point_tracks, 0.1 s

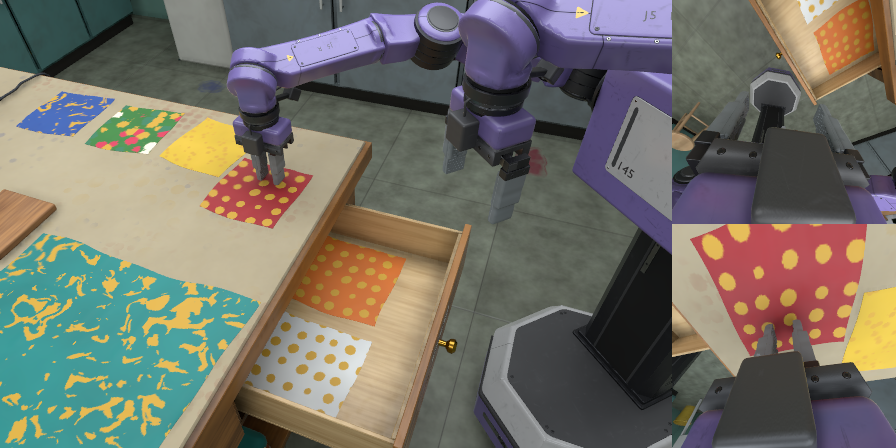R -126 -96 995, 4 70 71, -90 -28 33, 26. L 177 -48 655, 4 71 71, -39 -64 66, 94. Camera 1510, -4 -71 -71
0: (260.4, 120.2, 0.910)
1: (279.8, 175.8, 0.988)
2: (259.4, 170.0, 1.003)
10: (491.5, 102.6, 0.570)
11: (451.1, 159.9, 0.693)
12: (502.4, 213.5, 0.617)

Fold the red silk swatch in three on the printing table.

0: (260.6, 122.2, 0.913)
1: (280.0, 177.5, 0.991)
2: (259.6, 171.7, 1.006)
10: (491.7, 102.5, 0.570)
11: (451.3, 159.8, 0.693)
12: (502.6, 213.5, 0.617)
